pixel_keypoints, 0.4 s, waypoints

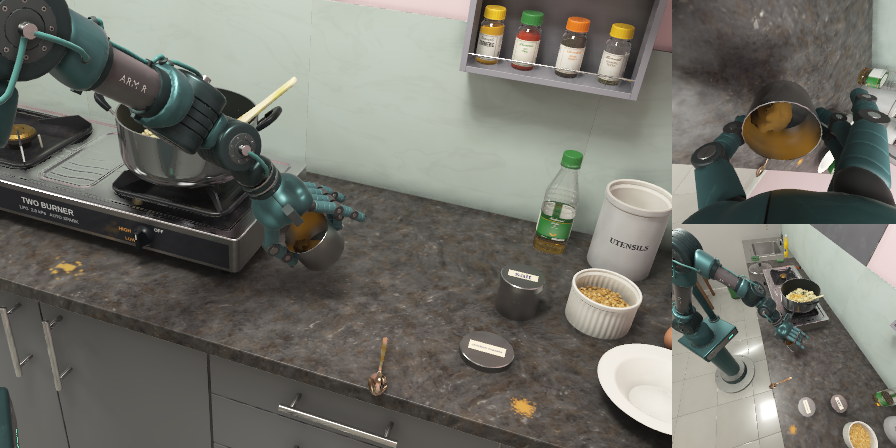R -39 23 1144, 47 56 68, 74 -67 4, 77, tips 0 -52 144, 35 81 144, 12 44 144, -12 43 144, -35 81 144. Camera 749, 6 -85 -53

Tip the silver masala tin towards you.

R461469523458565509499532524t500510500i500500500m500491499r500492499l500500500
